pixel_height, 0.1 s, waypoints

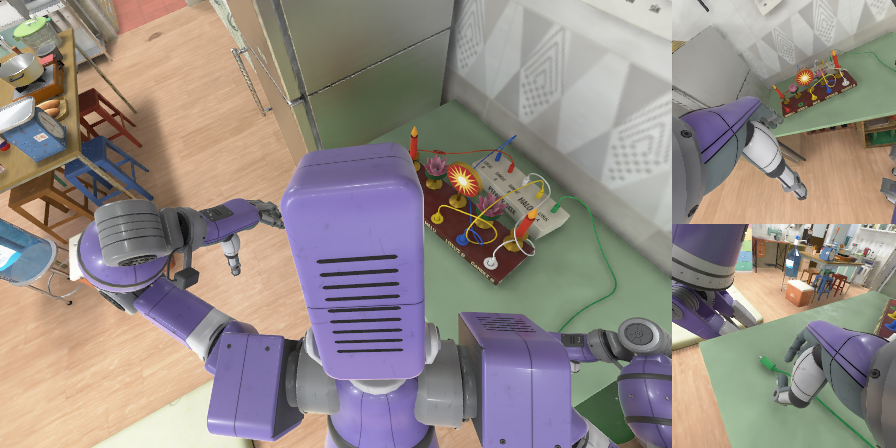R 337 892 81, -18 92 -34, -89 -1 45, 13, tips 17 27 107, 17 66 108, 6 44 75, -10 41 66. L -228 495 260, 0 100 0, -64 0 -77, 96, tips 15 12 123, 21 -106 124, 4 -106 125, -13 -107 122. Base. Camera 924, -14 85 50, 99 17 0

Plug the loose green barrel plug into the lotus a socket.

R531374022500500500501t500500500i499500500m500500500r500500500 L257245429500500500500 B501500500
